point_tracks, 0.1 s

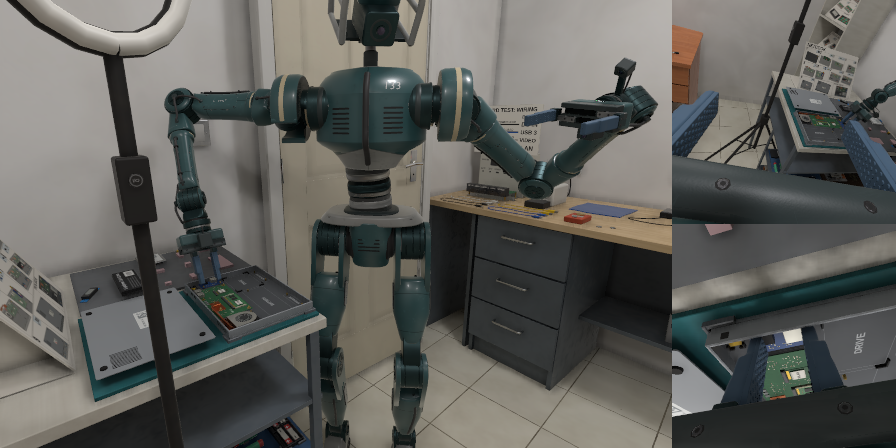R -331 140 990, 24 97 -2, 79 -18 58, 32. L 412 -187 703, -92 26 -30, -38 -35 86, 110. Base. Camera 1234, -2 -96 -27
0: (198.2, 231.9, 0.992)
1: (198.9, 279.0, 0.974)
2: (218.4, 273.8, 1.005)
10: (601.5, 112.1, 0.739)
11: (527.7, 118.9, 0.759)
12: (589.5, 127.4, 0.647)
base: (0.000, 0.000, 0.000)

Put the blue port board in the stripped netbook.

0: (198.0, 231.8, 0.993)
1: (195.7, 279.7, 0.970)
2: (220.8, 273.0, 1.009)
10: (601.5, 112.0, 0.739)
11: (527.6, 118.8, 0.759)
12: (589.4, 127.3, 0.648)
